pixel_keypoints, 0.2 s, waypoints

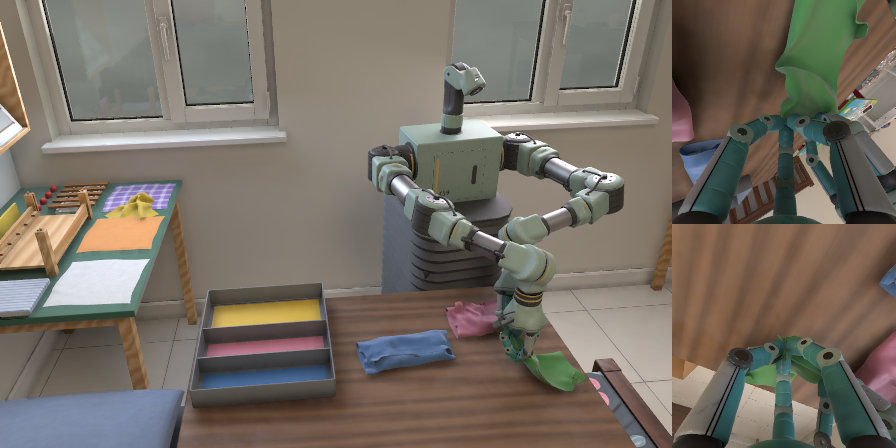R 428 303 1321, 2 90 43, -5 -43 90, 3, tips 0 -7 147, 8 6 147, -10 5 145. L 428 262 1392, -12 99 -12, 85 3 -53, 3, tips 0 13 147, 7 -4 147, -8 -1 147. Base. Camera 973, -2 -88 -47

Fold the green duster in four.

R678632502676705497669686512t500525482i468480473m527485479 L663587501665660505659659503t500488494i484509489m517507490 B500500500
